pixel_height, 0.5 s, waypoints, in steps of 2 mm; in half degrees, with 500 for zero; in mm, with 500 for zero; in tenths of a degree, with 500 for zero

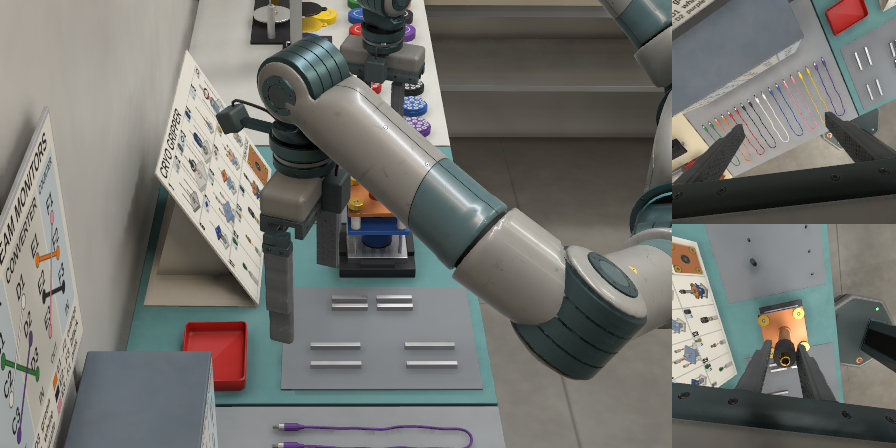R 82 952 1597, 1 100 1, 95 0 -32, 39. L -25 767 955, 0 100 0, 34 0 94, 128. Base. Camera 1979, 1 58 82, 100 -1 0

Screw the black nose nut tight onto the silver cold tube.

R380128519499455500500 L306291606500500500500 B500500500
